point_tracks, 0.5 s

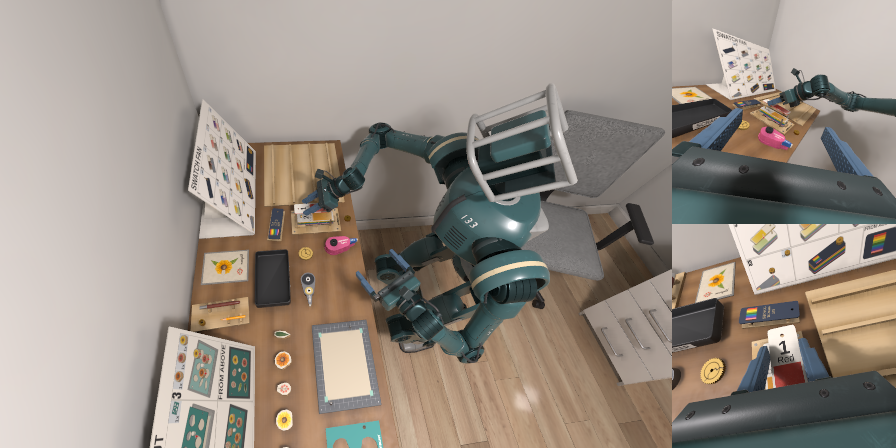R -105 -63 1154, -78 42 46, -12 -83 54, 41. L 116 116 918, -56 -67 48, 83 -49 29, 110. Base. Camera 1004, 7 -55 -83
0: (331.6, 190.0, 1.099)
1: (306.3, 212.5, 1.138)
2: (305.0, 198.9, 1.171)
10: (403.4, 296.5, 0.861)
11: (393.1, 252.0, 0.937)
12: (357.2, 275.8, 0.900)
base: (0.000, 0.000, 0.000)

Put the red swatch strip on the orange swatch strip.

0: (335.4, 195.2, 1.096)
1: (309.9, 216.6, 1.137)
2: (308.7, 204.9, 1.165)
10: (403.4, 296.4, 0.861)
11: (393.0, 252.0, 0.937)
12: (357.1, 275.8, 0.900)
